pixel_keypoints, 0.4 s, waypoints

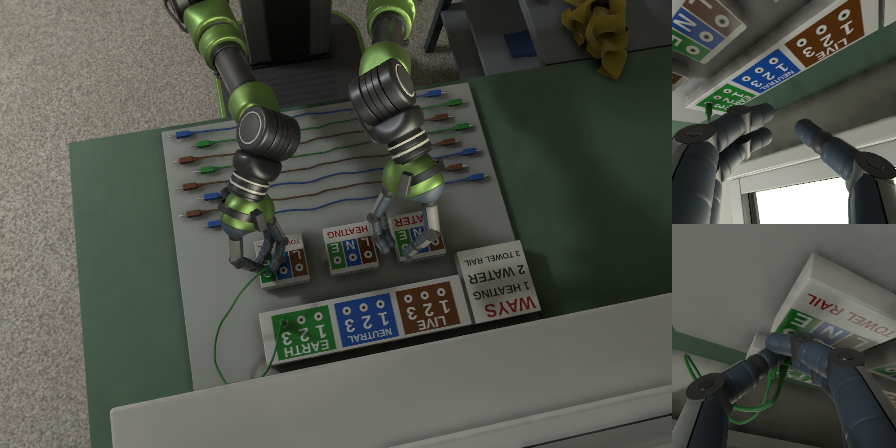R -125 71 940, 15 78 60, 77 -47 43, 0, tips 0 -7 144, 12 -6 141, -12 11 146. L 97 33 853, -14 88 46, 88 32 -35, 17, tips 0 18 145, 12 -17 147, -12 -17 147. Base. Camera 992, 4 -28 -96

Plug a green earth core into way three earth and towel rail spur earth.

R411484522423569521433560521t500533476i500485490m500468482 L577425500573537499549524501t500500500i500500500m500500500 B500500500
